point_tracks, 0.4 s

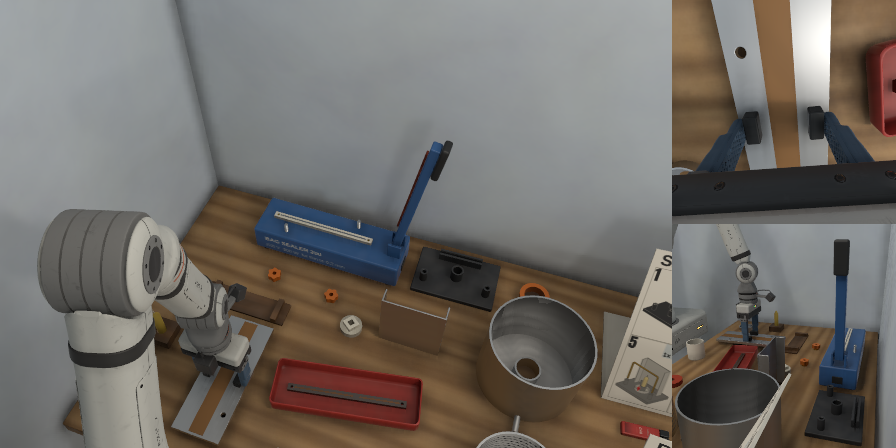R -206 270 1108, 1 64 77, 94 26 -22, 76. Camera 1062, -1 -64 -77
0: (211.8, 337.9, 1.016)
1: (199.5, 362.2, 1.119)
2: (246.3, 378.4, 1.097)

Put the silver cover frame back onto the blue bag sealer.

0: (209.1, 307.5, 0.965)
1: (196.7, 342.1, 1.060)
2: (244.9, 345.5, 1.054)
